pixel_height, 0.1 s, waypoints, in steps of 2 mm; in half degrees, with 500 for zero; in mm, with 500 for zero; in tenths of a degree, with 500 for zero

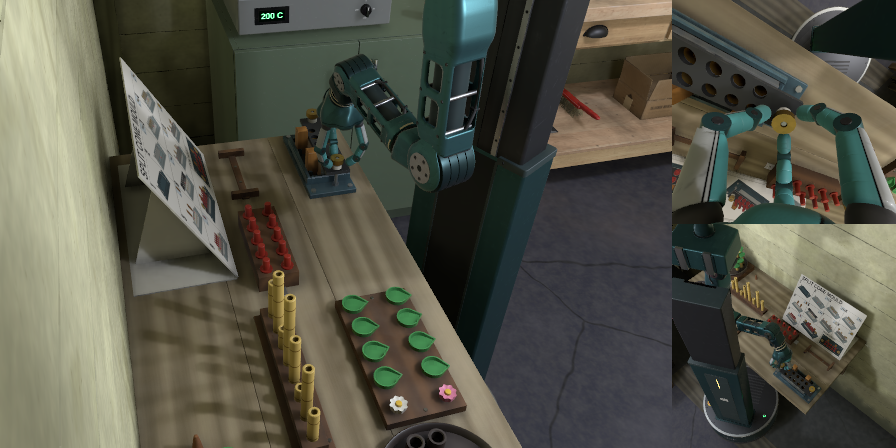R 50 834 1224, 0 100 0, 27 0 -96, 36, tips 0 -27 152, 23 13 152, -23 13 152. Base. Camera 1741, 4 64 77, 100 -6 0

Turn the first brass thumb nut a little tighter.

R336156454500501501494t500504500i496498500m504498500 B500500500
